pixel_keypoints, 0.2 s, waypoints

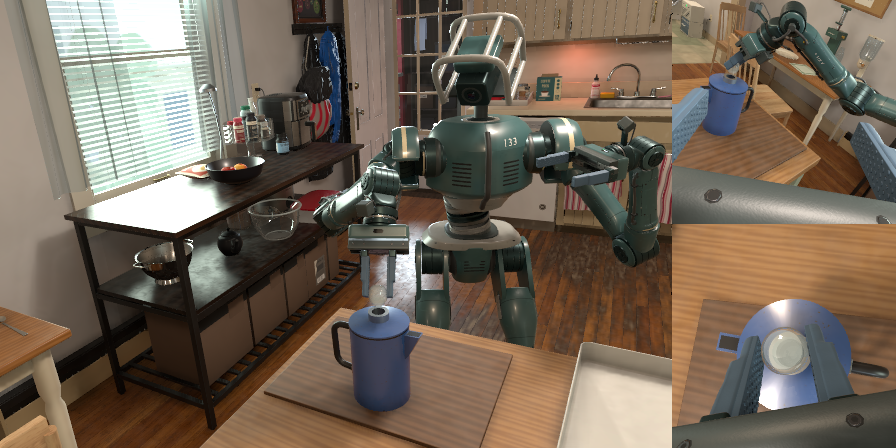R 76 122 931, -5 96 -28, -98 0 17, 33. L 469 -111 1070, -96 21 -17, -25 -42 87, 110. Base. Camera 673, -7 -94 -34

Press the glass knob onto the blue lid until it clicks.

R542505500546598503535598497
